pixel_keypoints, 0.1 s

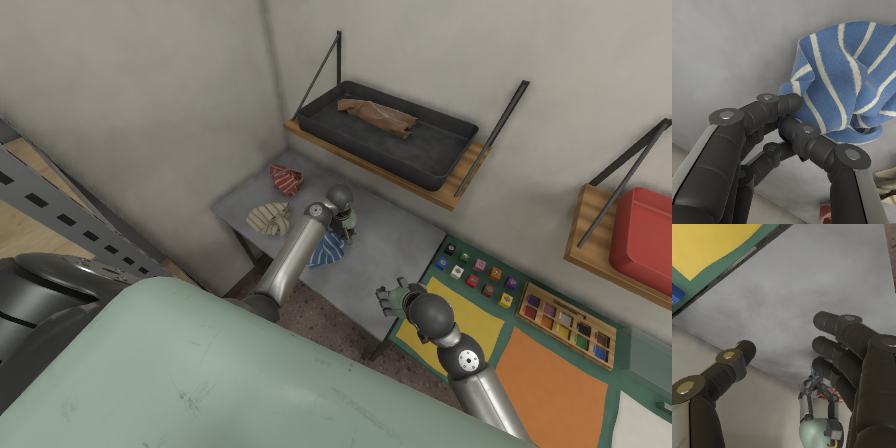R 172 191 679, -1 10 99, -92 38 -5, 49, tips 0 -35 145, 23 34 147, 0 33 146, -23 33 146. L 26 27 867, 7 42 91, -98 19 -1, 0, tips 0 5 142, 23 5 142, 0 -10 150, -23 10 142. Base. Head 23 54. Camera 814, 0 -58 -81

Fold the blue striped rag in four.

R574614501572592501548609500t500500500i500500500m500500500 L501487460499509469505506469t500487492i500500500m500518492r500501500 B500500500 E499500
